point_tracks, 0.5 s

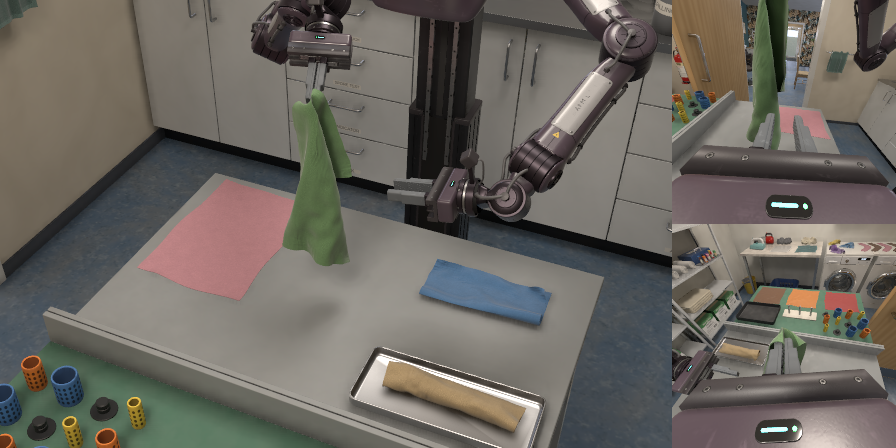R -40 -225 1531, -12 91 -39, -99 -9 11, 2. L 113 -63 1608, -92 -11 39, 37 -58 73, 27. Base. Camera 2069, -1 -78 -62
0: (321.1, 38.2, 1.578)
1: (318.4, 95.5, 1.530)
2: (306.1, 94.6, 1.533)
10: (459.7, 194.9, 1.562)
11: (400.5, 181.9, 1.625)
12: (392.3, 195.7, 1.591)
base: (0.000, 0.000, 0.000)

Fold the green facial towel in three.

0: (321.4, 38.2, 1.579)
1: (318.1, 95.2, 1.531)
2: (306.8, 94.4, 1.533)
10: (459.9, 195.9, 1.560)
11: (401.0, 182.2, 1.624)
12: (392.6, 196.0, 1.590)
